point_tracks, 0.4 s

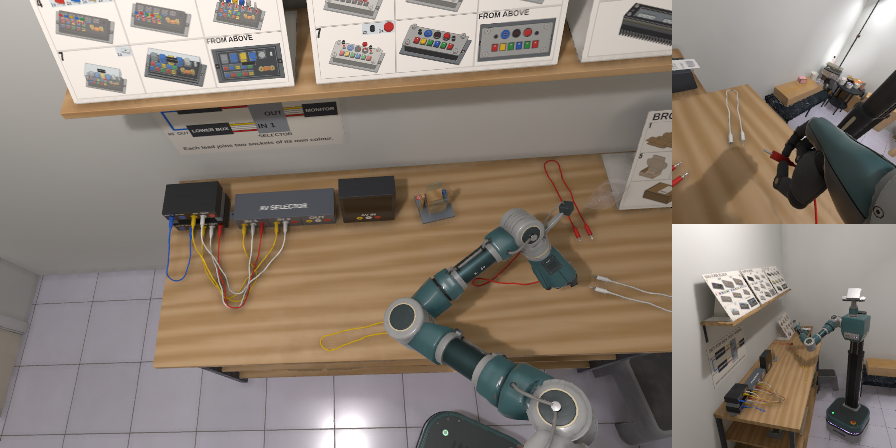R 548 116 1125, 41 19 89, 52 76 -40, 1, tips 18 35 106, 19 56 108, 7 45 63, -10 43 56, -22 42 51. Base. Camera 1276, -10 -41 -91
0: (559.7, 264.7, 1.018)
1: (555.2, 266.9, 1.129)
2: (561.2, 273.6, 1.121)
3: (0.018, 0.035, 0.106)
4: (0.019, 0.056, 0.108)
5: (0.007, 0.045, 0.063)
6: (-0.010, 0.043, 0.056)
7: (-0.022, 0.042, 0.051)
base: (0.000, 0.000, 0.000)

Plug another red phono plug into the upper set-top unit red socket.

0: (560.3, 264.1, 1.014)
1: (555.9, 266.4, 1.125)
2: (561.8, 273.1, 1.117)
3: (0.019, 0.040, 0.104)
4: (0.019, 0.051, 0.106)
5: (0.007, 0.044, 0.063)
6: (-0.011, 0.044, 0.056)
7: (-0.021, 0.041, 0.051)
